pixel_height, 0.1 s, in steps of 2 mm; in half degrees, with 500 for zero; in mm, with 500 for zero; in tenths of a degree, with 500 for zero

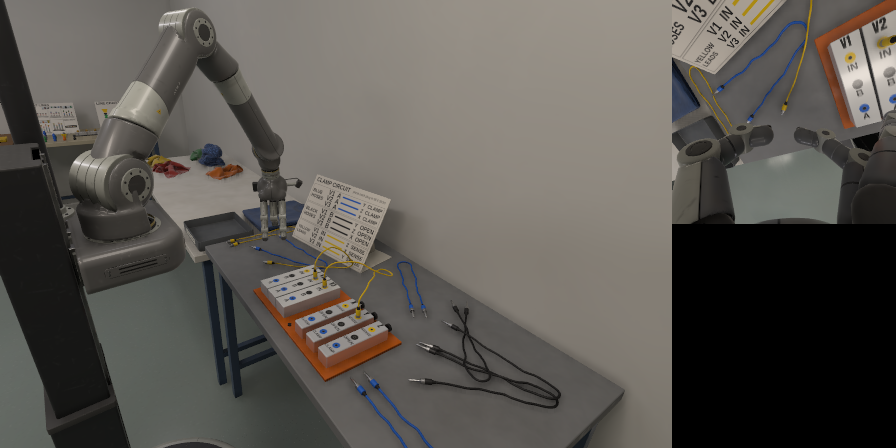R -202 547 1258, 3 98 21, 10 21 -97, 24, tips 0 -25 158, 30 125 157, 0 23 160, -30 125 157. Base. Camera 1619, 1 41 91, 100 -3 0

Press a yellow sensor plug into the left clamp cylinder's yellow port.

R266223519490515510499t500500500i500499500m500500500r500500500 B500500500
